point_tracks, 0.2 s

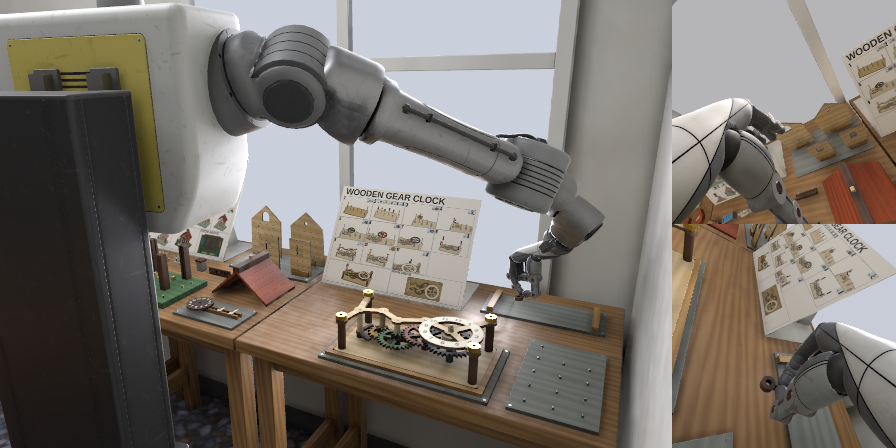R 438 163 1210, 2 96 29, -47 -25 85, 0, tips 18 42 122, 20 57 124, 7 48 70, -11 46 61. L -280 -167 1396, 2 96 29, -33 28 -90, 104, tips 9 10 133, 25 -112 135, 6 -113 135, -11 -113 131. Base. Camera 607, -2 -96 -29
0: (527.6, 244.5, 1.175)
1: (526.4, 294.8, 1.201)
2: (519.7, 291.7, 1.218)
3: (0.018, 0.042, 0.122)
4: (0.020, 0.057, 0.124)
5: (0.007, 0.048, 0.070)
6: (-0.011, 0.046, 0.061)
10: (227.5, 115.5, 1.362)
11: (218.7, 164.9, 1.340)
12: (242.2, 157.2, 1.452)
13: (0.009, 0.010, 0.133)
14: (0.025, -0.112, 0.135)
15: (0.006, -0.113, 0.135)
16: (-0.011, -0.113, 0.131)
base: (0.000, 0.000, 0.000)

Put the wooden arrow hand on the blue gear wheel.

0: (528.1, 244.0, 1.175)
1: (527.0, 294.3, 1.202)
2: (520.3, 291.2, 1.219)
3: (0.018, 0.047, 0.120)
4: (0.020, 0.053, 0.121)
6: (-0.011, 0.045, 0.062)
10: (227.5, 114.9, 1.362)
11: (218.8, 164.4, 1.341)
12: (242.3, 156.6, 1.452)
